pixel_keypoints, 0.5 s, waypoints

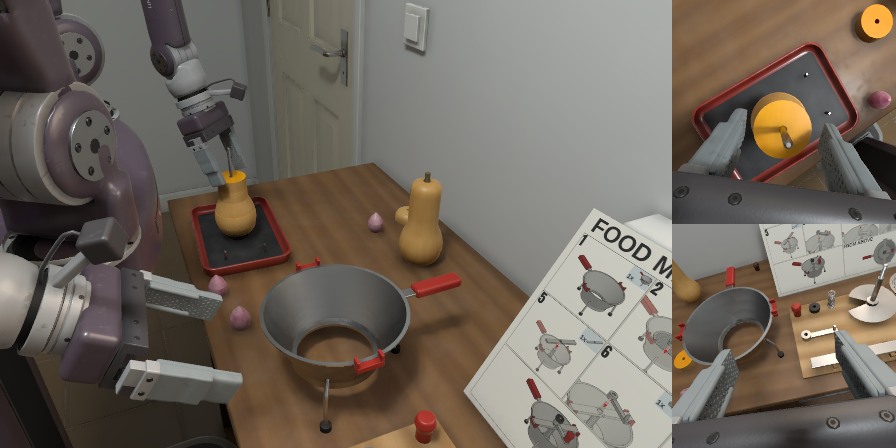R -114 110 470, 78 30 55, 34 53 -78, 94. L -205 -101 969, 34 86 37, -36 49 -79, 70. Base. Camera 574, 0 -85 -52

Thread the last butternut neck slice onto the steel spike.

R241636500 L390326443401436445428406447 B500500500
